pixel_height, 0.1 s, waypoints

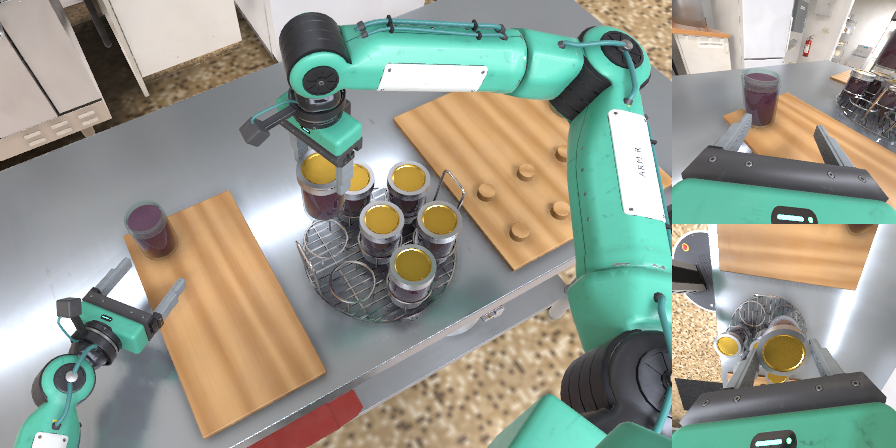R -34 642 478, 0 100 -1, -72 0 69, 73. L -318 815 395, 36 24 90, 93 0 -37, 92. Base. Camera 882, -2 86 52, 100 2 0

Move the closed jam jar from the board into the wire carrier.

R321167242500500500490 L133265067500500500500 B500500500
